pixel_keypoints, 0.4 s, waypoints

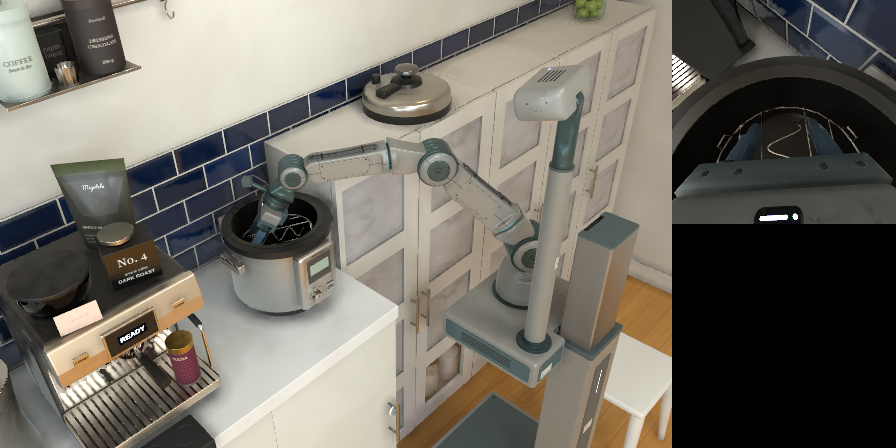R -216 37 1684, -49 74 47, -6 -56 82, 69. Camera 1144, -6 -82 -56

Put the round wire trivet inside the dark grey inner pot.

R435504525420570530421542524
